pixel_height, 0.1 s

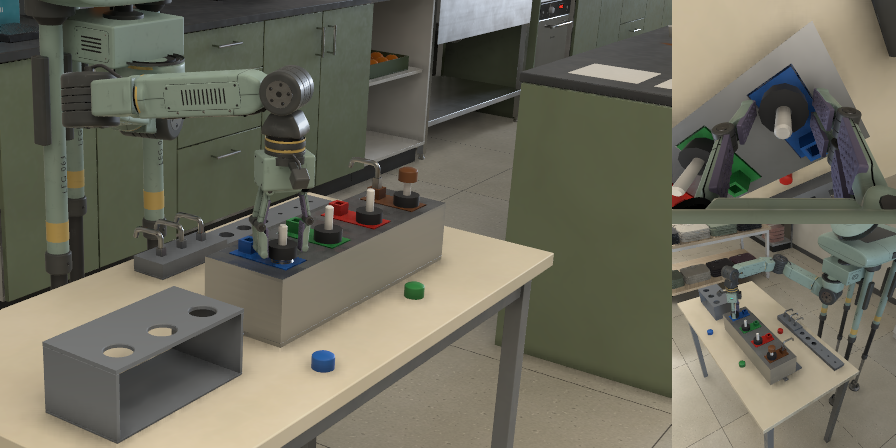R -57 605 1678, 0 100 0, -93 0 -36, 58. Base. Camera 753, 2 32 95, 100 -5 0

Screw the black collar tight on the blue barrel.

R281241146500447500500 B500500500
